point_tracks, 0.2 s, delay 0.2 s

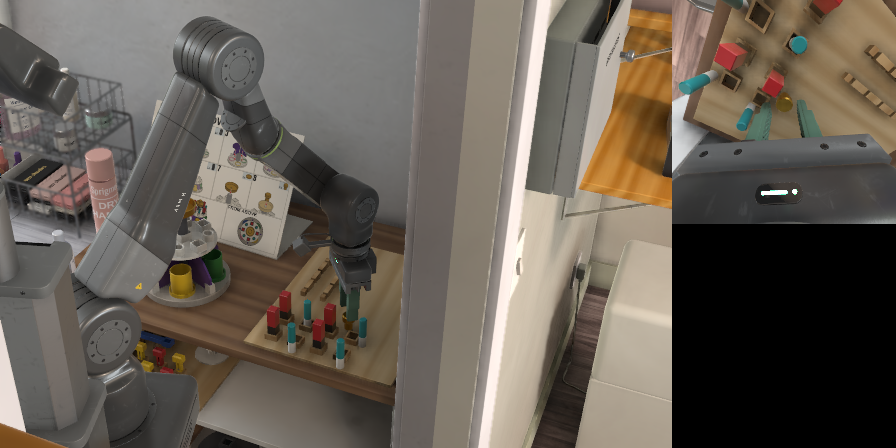R 24 151 1730, -1 84 54, -26 -53 81, 33. Base. Camera 1126, 1 -84 -55
0: (349.1, 251.6, 1.664)
1: (352.0, 314.9, 1.708)
2: (344.0, 297.3, 1.751)
base: (0.000, 0.000, 0.000)

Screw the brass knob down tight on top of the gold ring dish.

0: (349.2, 257.3, 1.671)
1: (352.0, 320.1, 1.715)
2: (344.0, 302.4, 1.758)
